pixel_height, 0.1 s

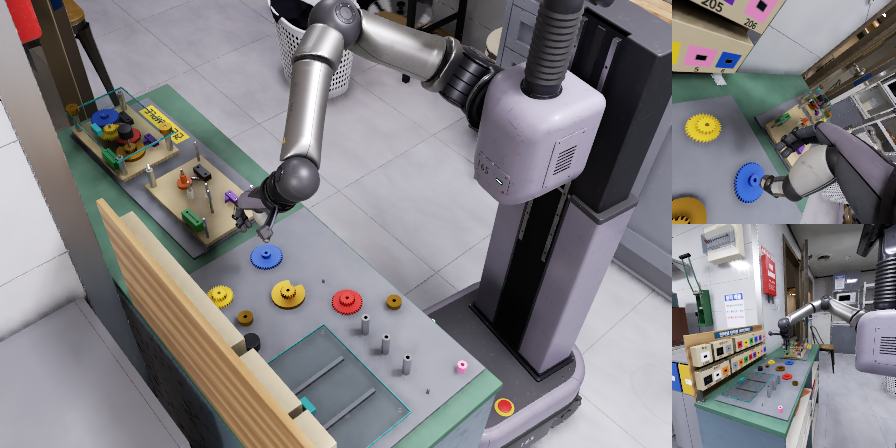R -149 942 850, 0 100 0, -80 0 60, 35, tips 13 16 104, 20 63 105, 6 63 105, -8 34 55. Base. Camera 1054, 0 74 68, 100 0 0

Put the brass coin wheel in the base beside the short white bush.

R276256098500523500501t500500500i500500500m500500500r500500499 B500500500
